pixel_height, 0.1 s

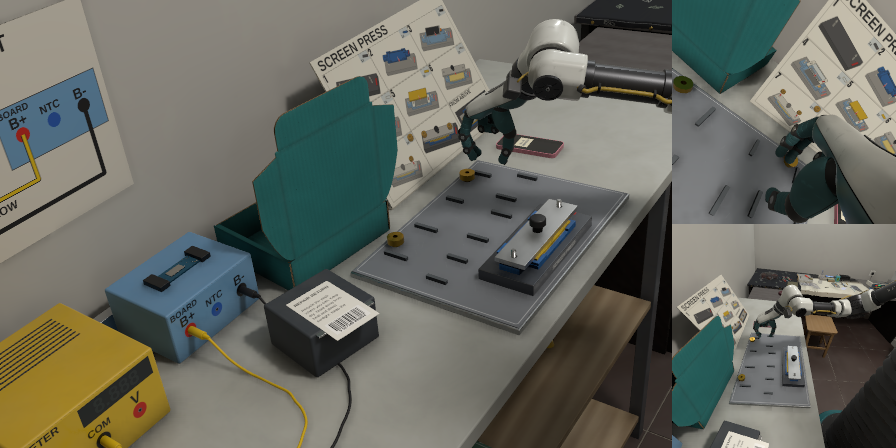R 183 662 1238, 0 100 0, -81 0 59, 37, tips 14 21 124, 23 72 125, 7 73 125, -10 40 66, -21 39 59. Base. Camera 771, -6 53 85, 99 12 0

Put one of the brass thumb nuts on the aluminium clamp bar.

R472140106500500499501t500500500i500500500m500500500r500501499l500500500 B500500500
